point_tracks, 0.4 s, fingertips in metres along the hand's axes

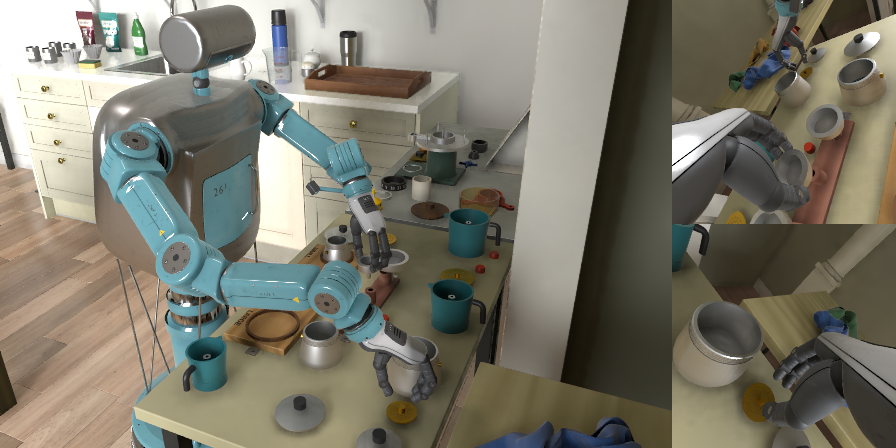R 109 273 1000, 2 90 44, 98 5 -17, 29, tips 15 25 124, 24 69 125, 7 69 125. L 68 75 1286, 2 90 43, -53 -35 77, 46, tips 15 -16 124, 24 -76 125, 6 -76 125. Base. Camera 740, -2 -90 -44
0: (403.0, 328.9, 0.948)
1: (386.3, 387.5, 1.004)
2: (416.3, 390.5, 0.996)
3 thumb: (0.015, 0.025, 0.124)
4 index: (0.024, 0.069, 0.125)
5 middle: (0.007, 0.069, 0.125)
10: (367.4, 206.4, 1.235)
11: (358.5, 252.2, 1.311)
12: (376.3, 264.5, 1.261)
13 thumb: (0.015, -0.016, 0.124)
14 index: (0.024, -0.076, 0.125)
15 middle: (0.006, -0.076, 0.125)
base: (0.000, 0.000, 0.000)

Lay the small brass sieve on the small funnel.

0: (402.9, 328.8, 0.948)
1: (386.3, 387.4, 1.004)
2: (416.1, 390.4, 0.996)
10: (351.3, 183.9, 1.301)
11: (347.4, 229.3, 1.375)
12: (355.4, 238.9, 1.331)
13 thumb: (0.015, -0.019, 0.124)
14 index: (0.023, -0.076, 0.125)
15 middle: (0.006, -0.074, 0.125)
